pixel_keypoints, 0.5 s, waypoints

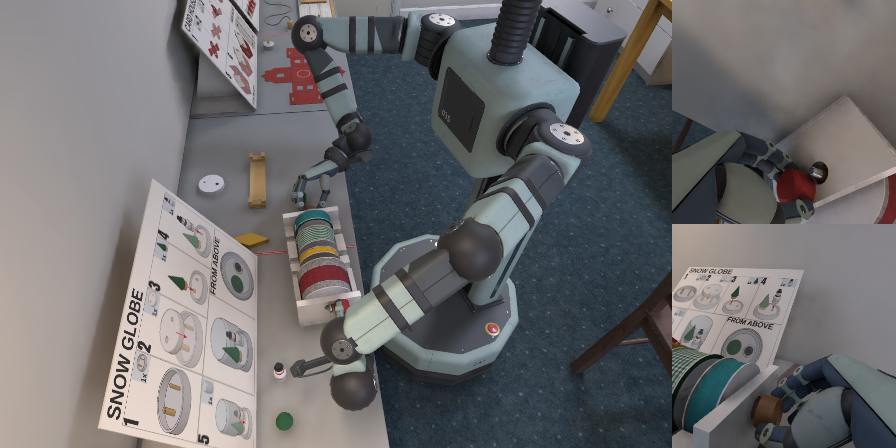R -57 -36 1029, -11 99 2, -94 -10 -33, 22, tips 12 22 104, 18 57 105, 3 56 105, -10 51 102. L 13 161 862, -19 -77 61, -33 -53 -78, 22, tips 13 -21 104, 20 -56 105, 5 -55 105, -8 -36 47. Base. Camera 839, 0 -63 -77

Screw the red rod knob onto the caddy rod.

R481400496481479494469478499t502520494i499484495m501494498r500500500 L520717500503621507509629494t501490498i499507498m500503499r500500500 B500500500
